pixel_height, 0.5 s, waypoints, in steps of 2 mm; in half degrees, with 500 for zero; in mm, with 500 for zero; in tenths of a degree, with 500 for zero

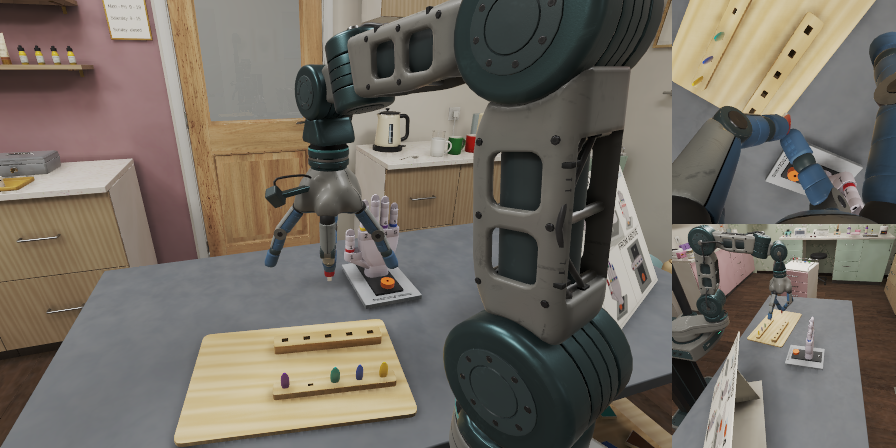R -10 292 506, 0 100 -1, 4 1 100, 0, tips 0 -8 156, 98 0 156, 0 9 157, -102 0 154. Base. Camera 1322, 0 41 91, 100 0 0

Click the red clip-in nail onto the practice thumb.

R345222522500488501500t500512493i501500500m500481488r500500500 B500500500
